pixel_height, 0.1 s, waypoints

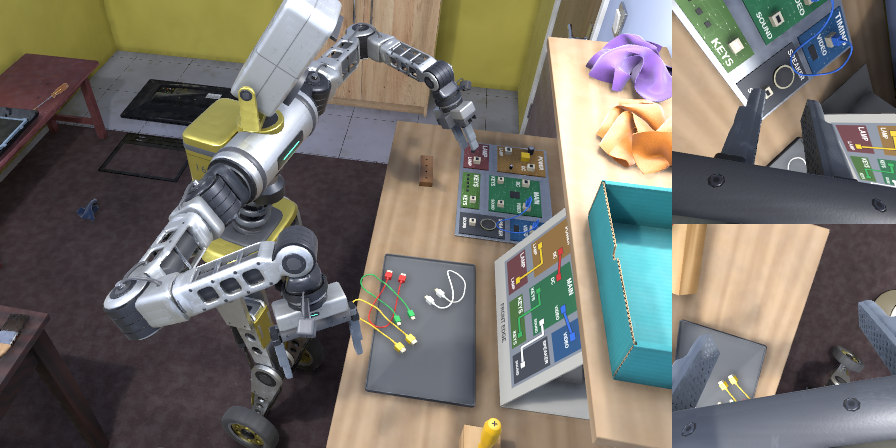R -24 826 523, 18 95 -26, -95 9 -31, 110. L 354 950 1260, 46 85 -24, 50 -48 -72, 30. Base. Camera 1167, 0 70 71, 100 0 0

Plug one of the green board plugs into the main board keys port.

R322356341501500501500 L462173201459485519500 B500500500
